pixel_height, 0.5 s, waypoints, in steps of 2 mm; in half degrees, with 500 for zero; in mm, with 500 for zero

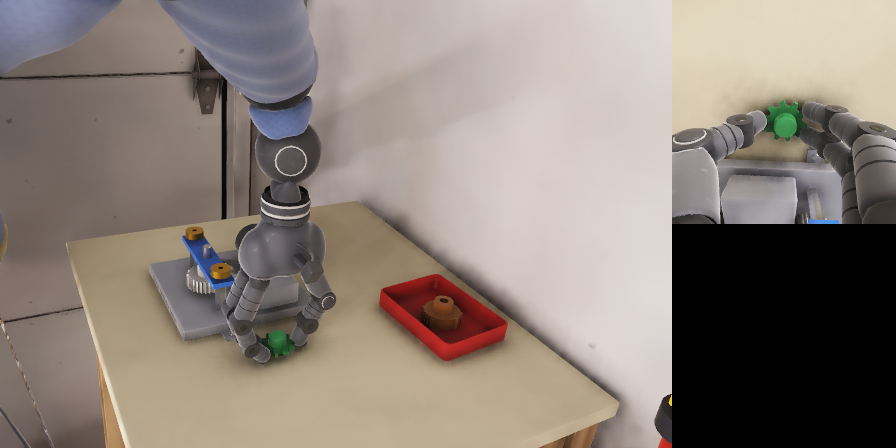R -37 499 686, 0 100 0, -88 0 -47, 37, tips 0 -31 176, 15 29 178, -15 29 178. Camera 1371, 3 43 90, 100 -8 0

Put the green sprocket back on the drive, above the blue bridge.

R277292469500500500485t500511497i500492498m500491498
